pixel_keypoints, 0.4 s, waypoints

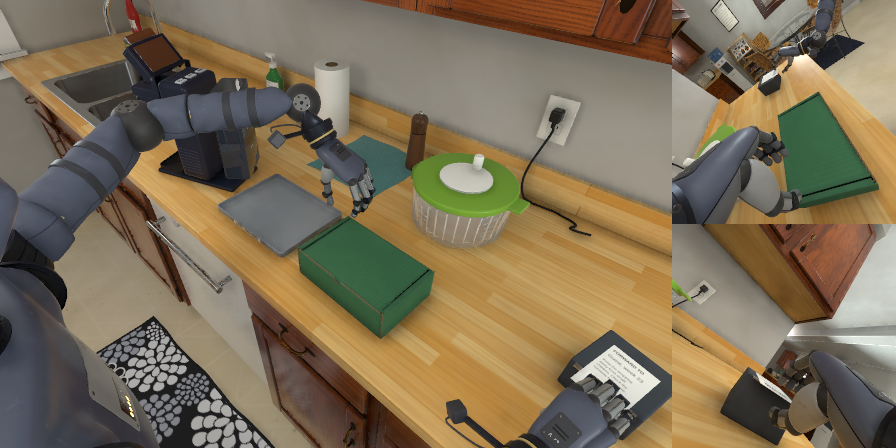R 379 265 610, 73 11 67, 45 -82 -36, 32, tips 15 23 125, 21 70 126, 4 70 125, -12 71 122, -28 74 110. L 15 -40 852, 2 76 65, -82 -36 44, 47, tips 15 -15 125, 21 -78 125, 4 -77 125, -13 -80 122, -27 -77 109. Base. Camera 685, -1 -75 -66

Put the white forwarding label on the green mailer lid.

R731774517747765513768735516t500502499i500499500m500499500r500498500l500498500 L506397500495463497517478502t501491499i500506500m500504500r500504500l500500500 B500500500
